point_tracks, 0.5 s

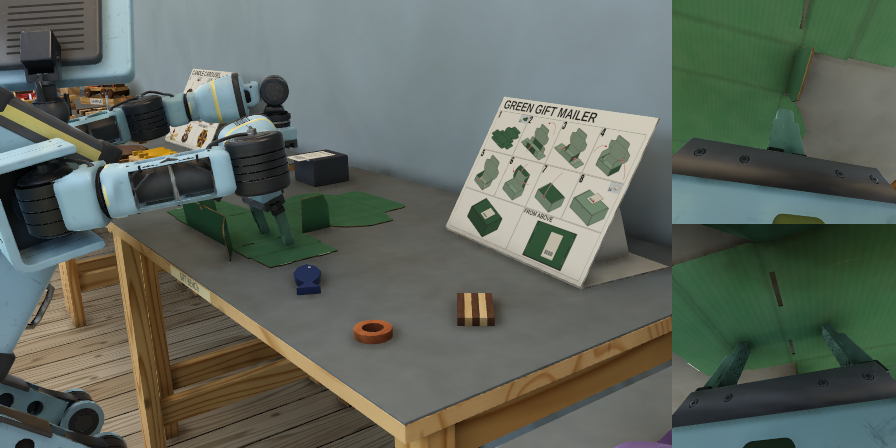R -128 19 1615, 29 87 41, -53 -20 82, 100. L -136 -119 1877, 5 96 26, -53 -19 83, 0. Base. Camera 473, -6 -96 -28
0: (255.4, 181.6, 1.567)
1: (288.1, 238.2, 1.566)
2: (261.6, 226.0, 1.665)
10: (276.1, 126.0, 1.845)
11: (277.9, 174.1, 1.885)
12: (281.7, 175.2, 1.868)
base: (0.000, 0.000, 0.000)

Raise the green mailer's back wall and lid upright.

0: (257.5, 188.7, 1.571)
1: (289.0, 245.8, 1.571)
2: (263.0, 232.4, 1.670)
10: (278.4, 138.3, 1.855)
11: (280.1, 185.8, 1.896)
12: (284.0, 187.1, 1.879)
